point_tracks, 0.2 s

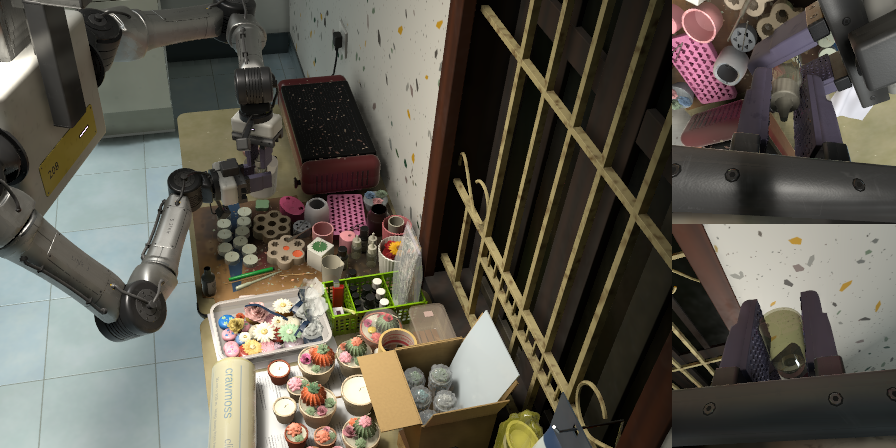R -158 -107 1728, 94 -21 27, -34 -64 69, 26. L -164 -141 1695, 1 80 60, -93 -21 29, 20. Base. Camera 1279, 3 -74 -67
0: (208.9, 184.9, 1.695)
1: (265.7, 180.4, 1.712)
2: (259.9, 168.0, 1.744)
10: (254.6, 107.9, 1.623)
11: (250.2, 155.8, 1.701)
12: (267.0, 159.2, 1.689)
base: (0.000, 0.000, 0.000)

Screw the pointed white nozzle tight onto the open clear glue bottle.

0: (208.8, 184.5, 1.696)
1: (264.6, 177.8, 1.718)
2: (260.6, 169.4, 1.739)
10: (255.8, 110.6, 1.618)
11: (252.5, 156.6, 1.700)
12: (264.4, 159.6, 1.693)
